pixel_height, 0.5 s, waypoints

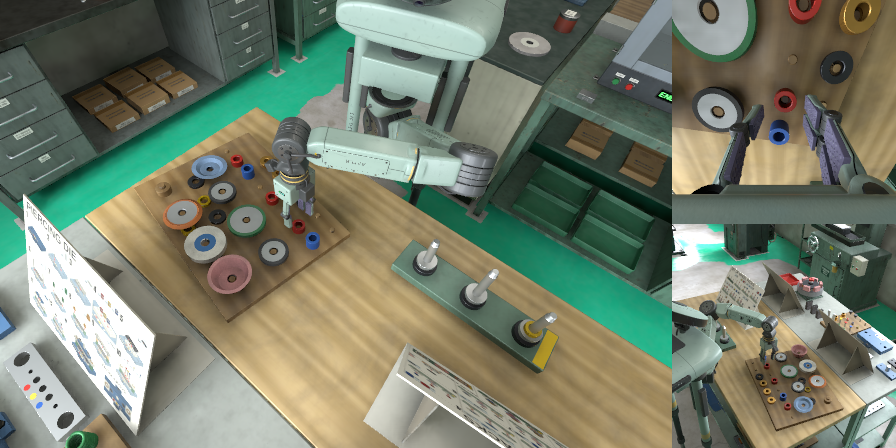R -64 746 541, 0 100 0, 64 0 77, 52. Base. Camera 835, 4 82 57, 100 -5 0

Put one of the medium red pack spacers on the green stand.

R297221049 B500500500
